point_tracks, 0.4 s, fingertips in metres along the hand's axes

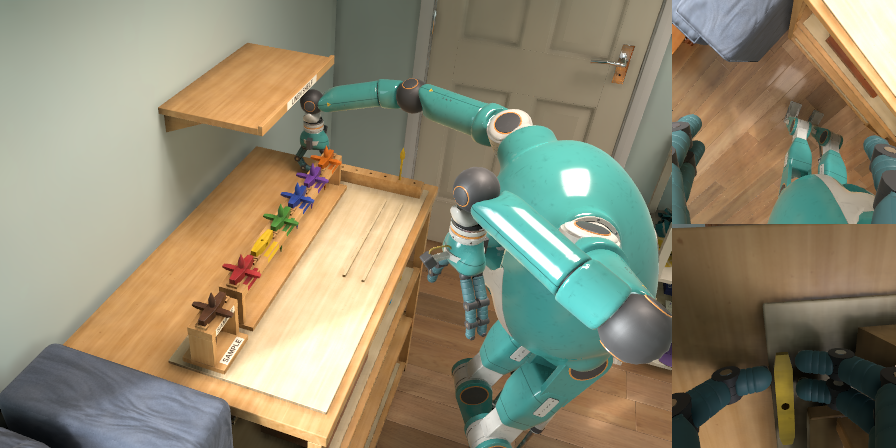R -63 -159 2007, 2 83 56, 94 17 -30, 17, tips 0 -18 130, 12 16 131, -12 16 131. L 208 137 1143, -4 81 59, -39 -56 73, 126, tips 0 75 145, 12 -74 147, -12 -74 147. Base. Camera 1063, 4 -81 -59
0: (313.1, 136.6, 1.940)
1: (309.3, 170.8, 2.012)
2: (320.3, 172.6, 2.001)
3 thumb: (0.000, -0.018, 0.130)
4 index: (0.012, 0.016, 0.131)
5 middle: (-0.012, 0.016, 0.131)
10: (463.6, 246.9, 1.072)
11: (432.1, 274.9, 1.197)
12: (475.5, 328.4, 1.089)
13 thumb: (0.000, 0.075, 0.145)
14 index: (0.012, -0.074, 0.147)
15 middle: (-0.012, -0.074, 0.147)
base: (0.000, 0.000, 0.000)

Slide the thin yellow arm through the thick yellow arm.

0: (313.1, 136.5, 1.940)
1: (311.3, 171.1, 2.010)
2: (318.2, 172.2, 2.003)
3 thumb: (0.000, -0.012, 0.130)
4 index: (0.012, 0.008, 0.131)
5 middle: (-0.012, 0.008, 0.131)
